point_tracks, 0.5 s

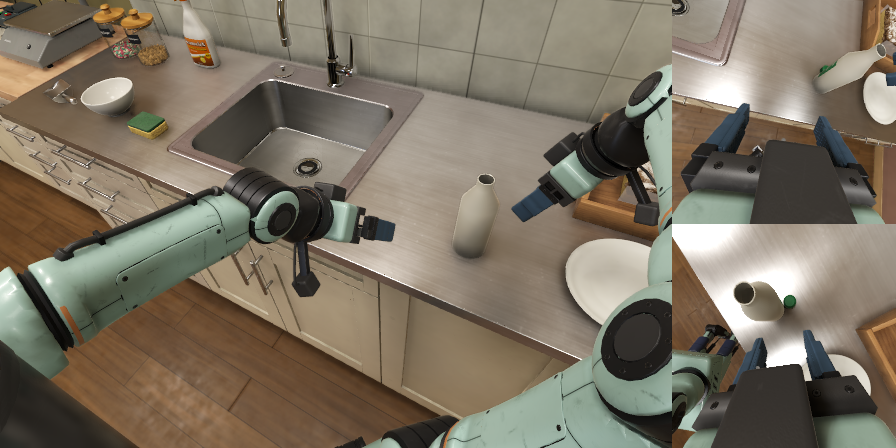R 308 -36 599, -17 38 91, 78 -51 36, 54. L 33 2 603, 51 10 86, 84 17 -52, 94. Camera 621, -10 -64 -76
0: (595.7, 158.2, 0.490)
1: (520.5, 211.7, 0.586)
2: (549.2, 188.3, 0.612)
10: (313.4, 215.5, 0.501)
11: (389.8, 231.2, 0.574)
12: (326.1, 218.2, 0.633)

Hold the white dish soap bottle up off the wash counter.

0: (619.3, 189.9, 0.546)
1: (542.4, 229.6, 0.642)
2: (565.3, 205.3, 0.671)
10: (359.7, 234.9, 0.552)
11: (435.7, 246.9, 0.603)
12: (382.3, 214.9, 0.672)
